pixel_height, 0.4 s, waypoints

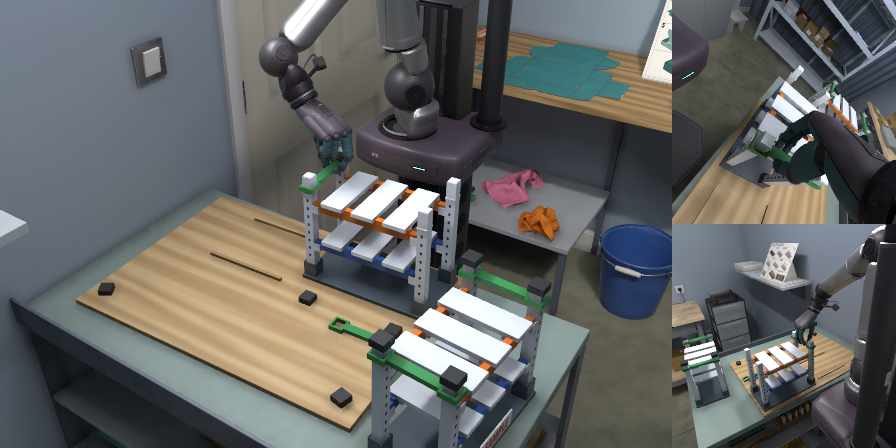R -22 727 1320, -1 100 -3, 84 0 -54, 13, tips 14 31 124, 23 59 125, 6 60 126, -10 43 56, -22 42 51. Base. Camera 969, -1 55 83, 100 2 0

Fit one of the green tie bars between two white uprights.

R333165236500500500487t501512497i499494498m500494498r500500500l501500500 B500500500
